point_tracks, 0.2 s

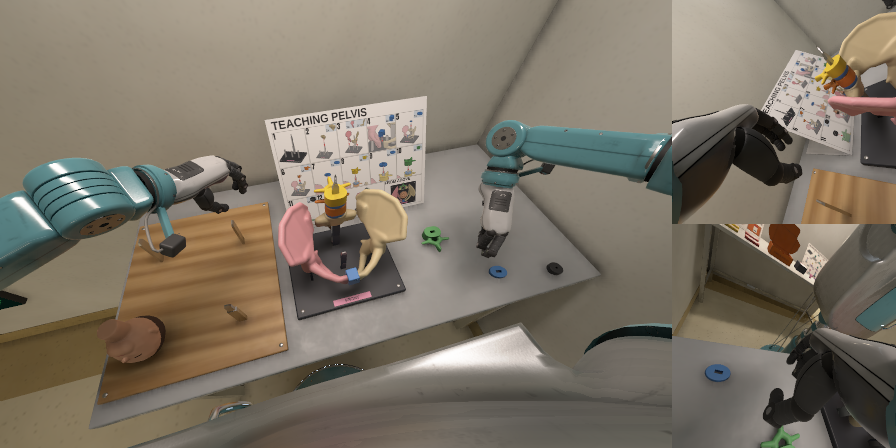R 339 41 556, 11 62 78, -34 76 -56, 28, tips 16 17 107, 16 77 107, 6 44 75. L -207 -53 473, 2 28 96, -50 84 -23, 32, tips 15 -23 125, 23 -70 126, 7 -70 125. Base. Head -15 55. Camera 577, 0 -57 -82
0: (504.9, 205.8, 0.462)
1: (481.9, 232.7, 0.569)
2: (482.0, 249.4, 0.542)
3: (0.016, 0.017, 0.107)
4: (0.016, 0.077, 0.107)
5: (0.006, 0.044, 0.075)
10: (194.1, 164.7, 0.358)
11: (222.0, 206.6, 0.467)
12: (237.7, 185.3, 0.479)
13: (0.015, -0.023, 0.125)
14: (0.023, -0.070, 0.126)
15: (0.007, -0.070, 0.125)
base: (0.000, 0.000, 0.000)
head: (-0.260, 0.962)

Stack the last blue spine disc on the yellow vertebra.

0: (510.9, 220.8, 0.476)
1: (489.6, 242.5, 0.584)
2: (493.3, 260.4, 0.557)
3: (0.016, 0.017, 0.106)
4: (0.016, 0.077, 0.108)
10: (194.1, 164.7, 0.358)
11: (222.0, 206.6, 0.467)
12: (237.6, 185.3, 0.479)
14: (0.024, -0.070, 0.126)
15: (0.007, -0.071, 0.125)
